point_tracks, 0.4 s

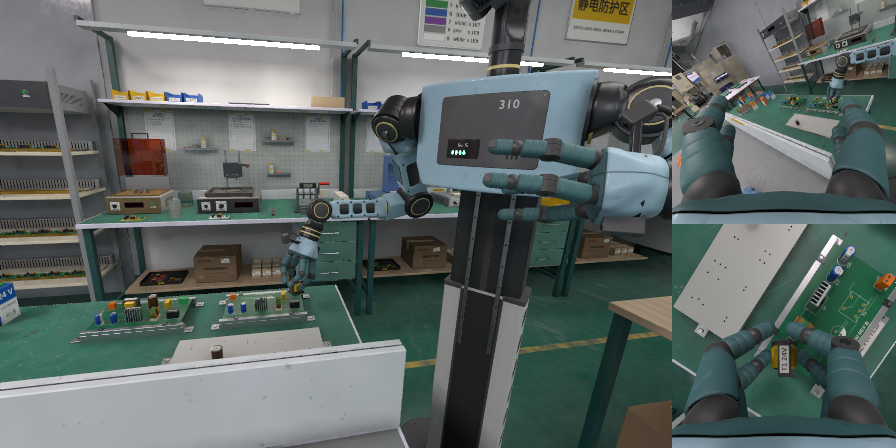R -125 168 893, -34 94 -10, -71 -19 68, 9, tips 19 -16 128, 19 9 127, -19 20 130, -19 -20 130. L 204 -47 378, -82 -9 57, 54 24 81, 112, tips 19 66 131, 19 -66 131, -19 -66 131, -19 66 131. Base. Camera 500, 2 -97 -25
0: (305.7, 242.3, 0.904)
1: (294.2, 283.7, 0.883)
2: (287.9, 280.4, 0.903)
3: (0.019, -0.016, 0.128)
4: (0.019, 0.009, 0.127)
5: (-0.019, 0.020, 0.130)
6: (-0.019, -0.020, 0.130)
10: (641.7, 186.9, 0.309)
11: (509.4, 200.8, 0.431)
12: (498.4, 162.4, 0.324)
13: (0.019, 0.066, 0.131)
14: (0.019, -0.066, 0.131)
15: (-0.019, -0.066, 0.131)
16: (-0.019, 0.066, 0.131)
base: (0.000, 0.000, 0.000)

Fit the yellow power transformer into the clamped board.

0: (281.0, 241.4, 0.913)
1: (264.6, 280.4, 0.904)
2: (262.3, 276.5, 0.929)
3: (0.019, -0.016, 0.129)
4: (0.019, 0.009, 0.126)
5: (-0.019, 0.010, 0.127)
6: (-0.019, -0.009, 0.127)
10: (641.6, 187.0, 0.309)
11: (509.4, 200.9, 0.431)
12: (498.3, 162.5, 0.324)
